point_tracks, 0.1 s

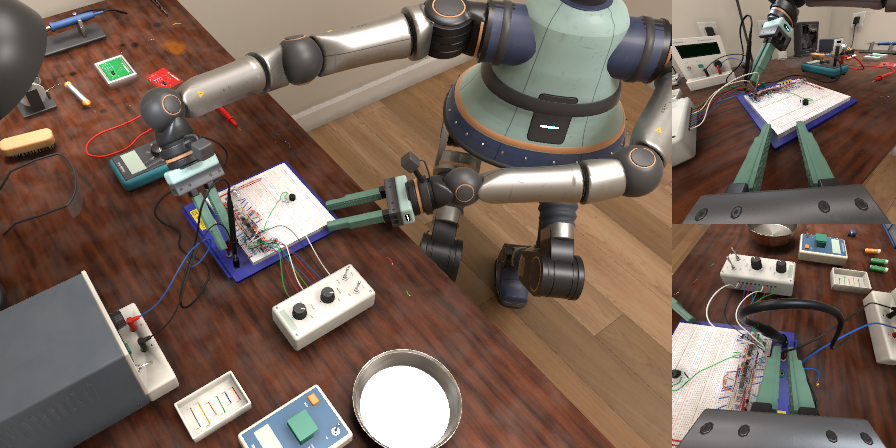R -180 26 972, 38 89 25, -79 45 -40, 9. L -4 -16 1049, -96 21 16, -6 -77 63, 36. Camera 817, 2 -64 -77
0: (192.7, 172.0, 0.942)
1: (232.7, 234.7, 0.978)
2: (217.3, 242.9, 0.966)
10: (399.4, 199.5, 1.030)
11: (331.9, 202.1, 1.067)
12: (333.7, 226.2, 1.032)

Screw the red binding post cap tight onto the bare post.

0: (192.2, 173.3, 0.943)
1: (229.9, 237.1, 0.977)
2: (219.3, 242.8, 0.969)
10: (399.0, 203.5, 1.036)
11: (332.5, 207.7, 1.076)
12: (334.5, 231.9, 1.041)
